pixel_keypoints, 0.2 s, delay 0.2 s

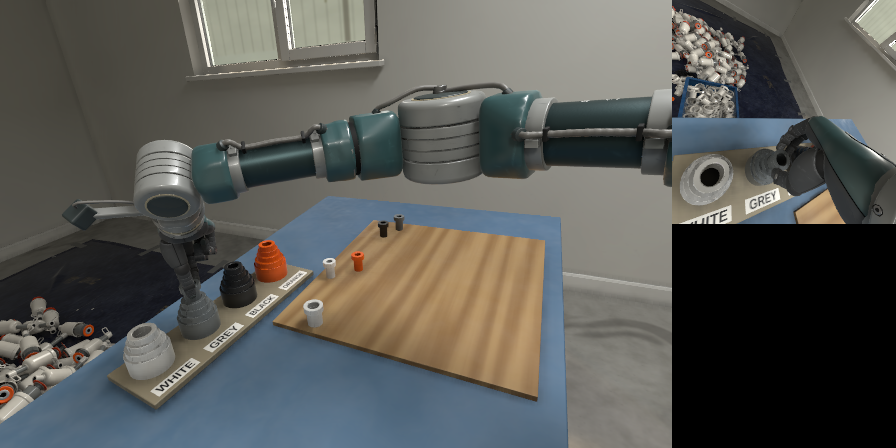R -232 95 602, 7 91 41, -38 -35 86, 24, tips 15 28 124, 24 67 125, 6 66 125, -10 42 56, -22 42 51. Base. Camera 406, -9 -91 -40

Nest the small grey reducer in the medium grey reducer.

R337495510356610506354587512t500499500i500502500m500501500r500500500l501499501 B500500500
